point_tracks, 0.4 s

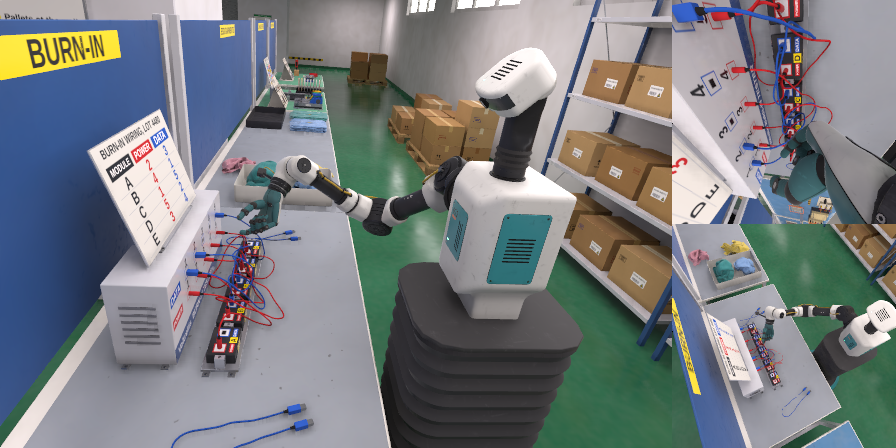R -263 1 1139, -61 39 -69, 6 89 45, 17, tips 15 24 124, 15 70 125, 6 44 74, -10 40 66, -21 39 59. Base. Camera 1619, 8 -89 -44
0: (272.1, 208.0, 1.222)
1: (240.4, 217.4, 1.131)
2: (242.5, 229.3, 1.147)
3: (0.015, 0.024, 0.124)
4: (0.015, 0.070, 0.125)
5: (0.006, 0.044, 0.074)
6: (-0.010, 0.040, 0.066)
7: (-0.021, 0.039, 0.059)
base: (0.000, 0.000, 0.000)

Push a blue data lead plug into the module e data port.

0: (272.1, 208.1, 1.222)
1: (239.2, 210.8, 1.121)
2: (243.7, 235.8, 1.157)
3: (0.015, -0.007, 0.125)
4: (0.015, 0.103, 0.125)
7: (-0.021, 0.039, 0.060)
